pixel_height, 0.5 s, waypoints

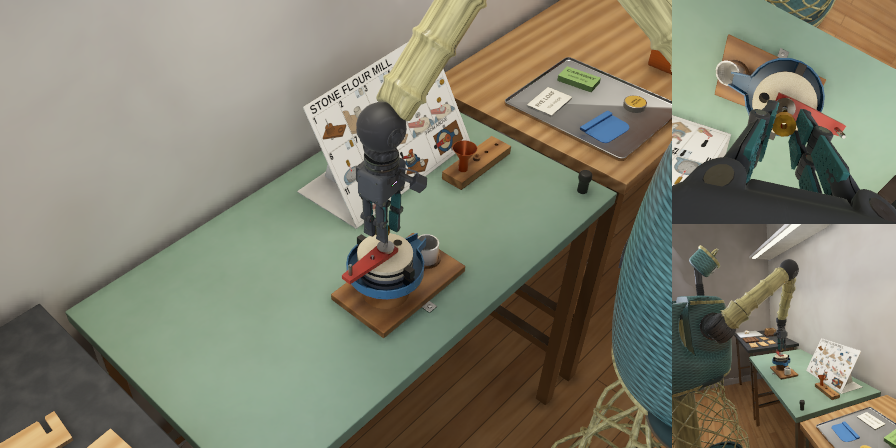R 54 1098 1160, 1 100 -1, -63 0 -78, 26. Base. Camera 1299, -2 69 73, 100 3 0

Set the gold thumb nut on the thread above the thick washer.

R382225198500500500491 B500500500
